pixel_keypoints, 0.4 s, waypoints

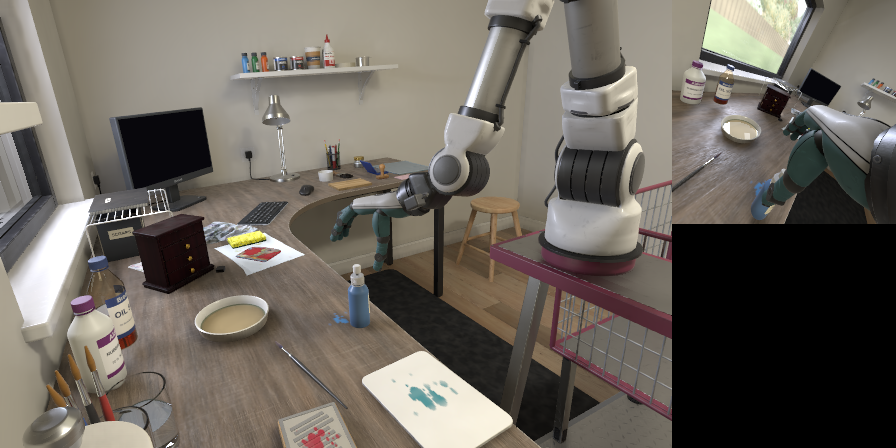R 39 46 749, -29 86 42, -70 -48 52, 90, tips 15 -6 124, 21 100 125, 4 99 125, -13 100 122. Camera 1224, -7 -94 -32

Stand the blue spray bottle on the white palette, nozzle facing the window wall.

R575454510550560485538511533t500500500i500499500m500500500r500500500
